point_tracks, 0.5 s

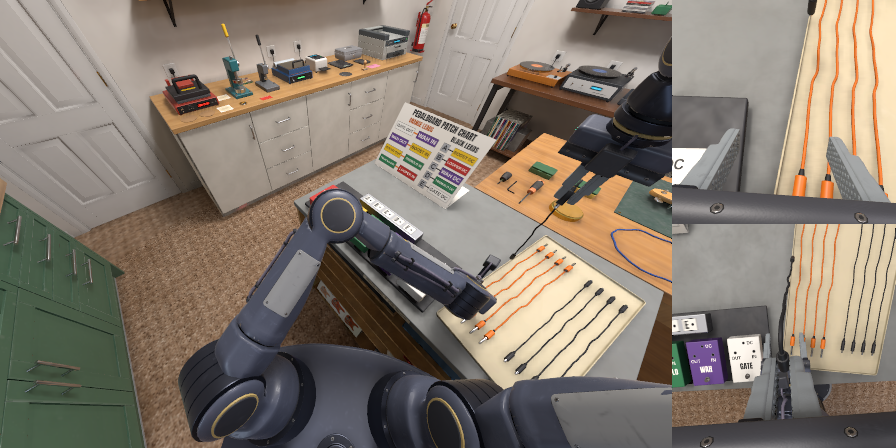R 417 -54 400, 11 57 81, 65 58 -49, 10. L 386 175 638, 56 12 82, 61 61 -51, 75. Base. Camera 688, 0 -64 -77
0: (634.2, 132.5, 0.303)
1: (559.0, 188.8, 0.408)
2: (578.4, 197.3, 0.393)
10: (467.1, 289.4, 0.540)
11: (486.2, 297.4, 0.614)
12: (455.8, 272.3, 0.662)
base: (0.000, 0.000, 0.000)

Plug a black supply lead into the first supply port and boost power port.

0: (634.1, 132.4, 0.303)
1: (562.1, 190.1, 0.405)
2: (575.1, 195.8, 0.395)
